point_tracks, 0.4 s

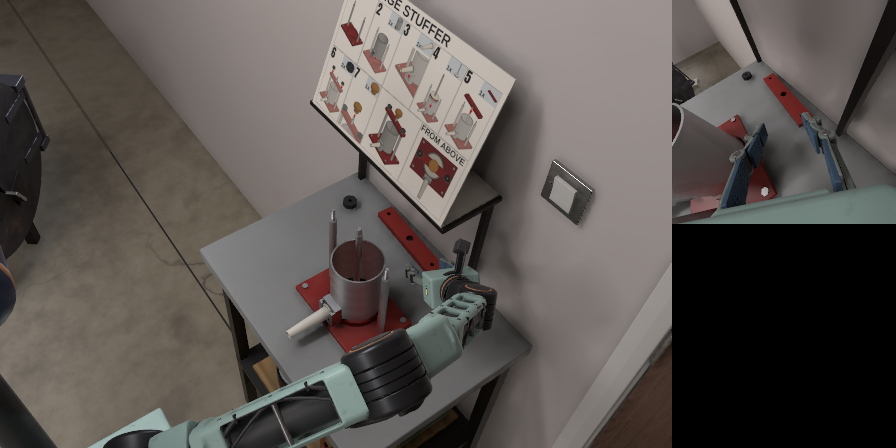R 193 93 1408, -16 -17 97, 98 -12 14, 61. Base. Camera 1224, 1 -65 -76
0: (444.8, 281.9, 1.291)
1: (408.0, 270.0, 1.402)
2: (445.4, 265.0, 1.414)
base: (0.000, 0.000, 0.000)

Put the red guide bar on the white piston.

0: (441.5, 259.3, 1.360)
1: (401.7, 251.8, 1.466)
2: (437.3, 243.0, 1.483)
